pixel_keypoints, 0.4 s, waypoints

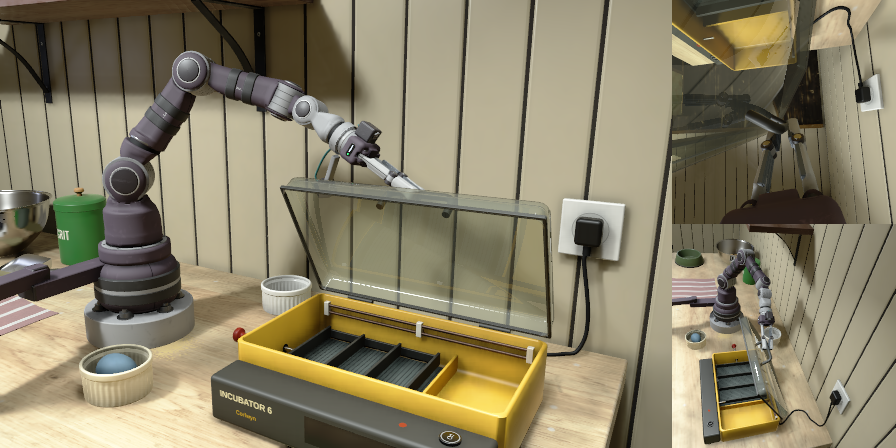R 95 -45 765, 70 60 -40, 51 -3 86, 10. Camera 405, 0 -97 -24

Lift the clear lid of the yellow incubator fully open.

R540384606598444613603447600
